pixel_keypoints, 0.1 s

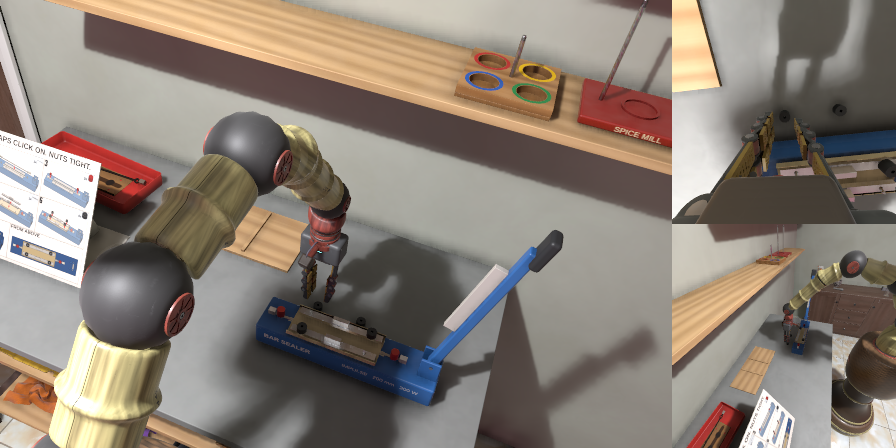R -37 153 1328, -9 73 67, 90 35 -26, 33. Base. Camera 1081, 9 -73 -68

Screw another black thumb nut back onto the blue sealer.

R487546503473593503493606503
